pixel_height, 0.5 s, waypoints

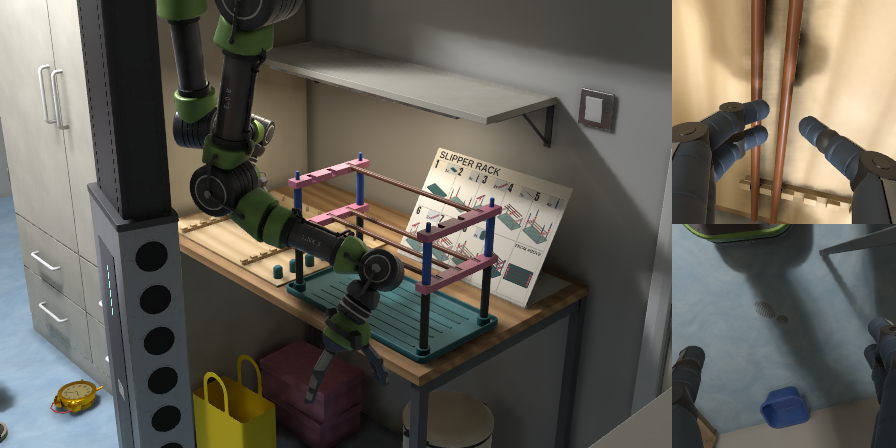R 18 928 1407, 0 100 0, 89 0 45, 126, tips 0 -75 146, 12 74 147, -12 74 147. L -232 934 2273, 14 98 12, -73 18 -66, 24, tips 0 21 146, 12 -20 147, -12 -20 147. Base. Camera 1007, 0 39 92, 100 0 0

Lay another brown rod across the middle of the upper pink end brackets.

R345385080500500500500i500500500m500500500 L251215062500500501501t500499500i500500500m500500500 B500500500
